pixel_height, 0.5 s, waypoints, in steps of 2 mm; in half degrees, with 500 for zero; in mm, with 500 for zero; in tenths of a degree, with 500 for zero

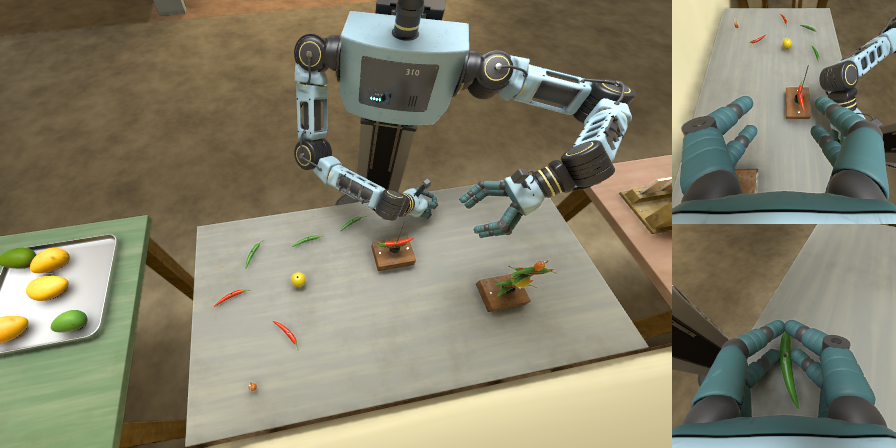R 302 833 589, 69 56 46, 55 0 -83, 0, tips 19 -6 132, 19 8 132, -19 16 131, -19 -13 131. L 316 593 379, -76 64 -13, -16 0 99, 64, tips 19 40 131, 19 -40 131, -19 -40 131, -19 40 131. Base. Camera 1719, 0 86 52, 100 0 0

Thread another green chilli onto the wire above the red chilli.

R428195468499512500501t500502498i500495497m500493498r500507498 L475215563500500500499i500500500m500500500r500500500
